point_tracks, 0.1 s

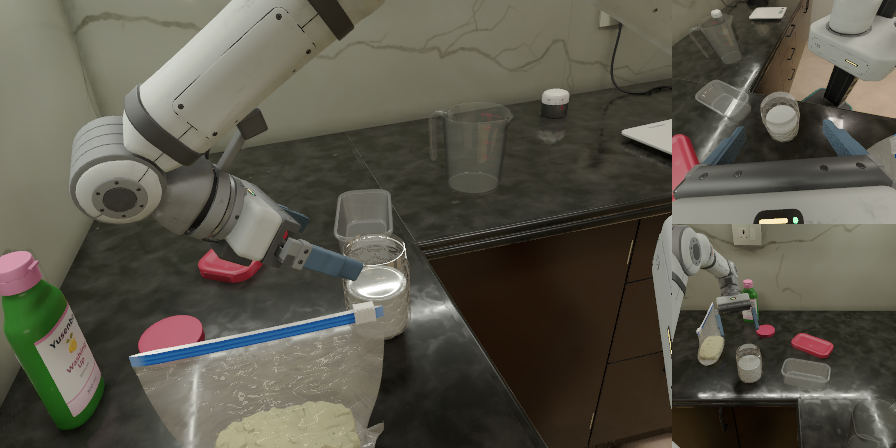R -17 21 550, 73 29 62, 50 39 -77, 110. Camera 1286, -10 -86 -50
0: (226.2, 208.5, 0.476)
1: (294.3, 219.4, 0.601)
2: (350.9, 269.9, 0.500)

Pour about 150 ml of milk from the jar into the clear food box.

0: (233.4, 230.2, 0.481)
1: (296.4, 232.1, 0.608)
2: (359.1, 280.8, 0.511)
